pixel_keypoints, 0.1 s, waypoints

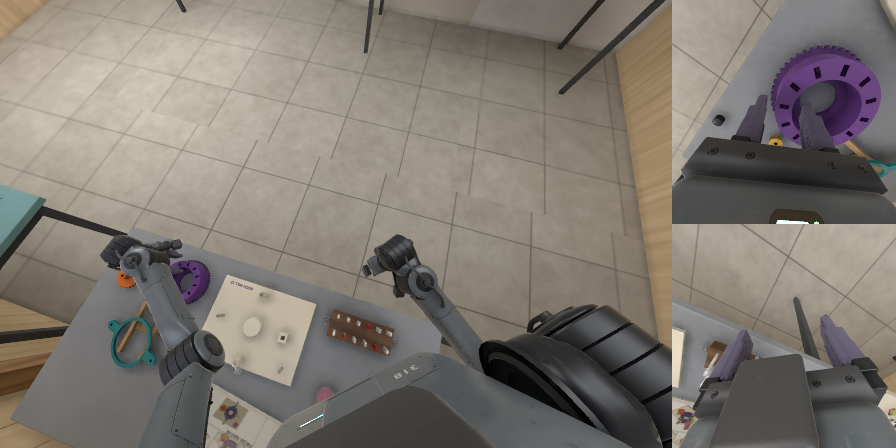R 143 137 728, 0 33 94, 92 -37 13, 94. L -559 139 786, 0 33 94, 24 92 -32, 44. Base. Head -23 71. Camera 854, 0 -33 -94

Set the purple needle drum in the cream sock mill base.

R551551498 L318549520344571517344545517 B500500500
